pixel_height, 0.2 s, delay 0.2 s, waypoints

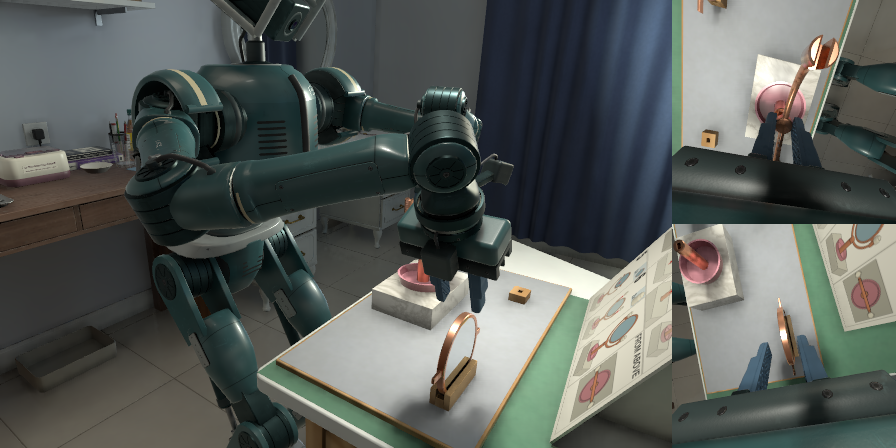R 153 270 504, 25 90 35, 80 1 -60, 34. L 158 280 758, -9 99 -11, -80 -1 60, 20. Base. Camera 429, 0 34 94, 100 -1 0

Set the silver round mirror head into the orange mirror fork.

R461303144500501500490 L426232143500500498480 B499500500
